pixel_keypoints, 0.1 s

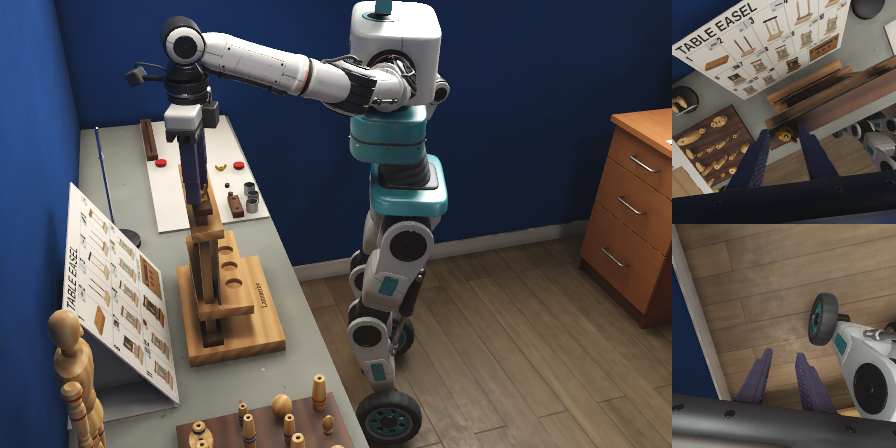R 155 21 2318, -3 84 54, -4 54 -84, 36. L -240 -59 1120, -3 84 54, 4 -54 84, 43. Base. Camera 1728, 3 -84 -54

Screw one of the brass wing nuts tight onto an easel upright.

R544464500 L355352500363441487359453514 B500500500
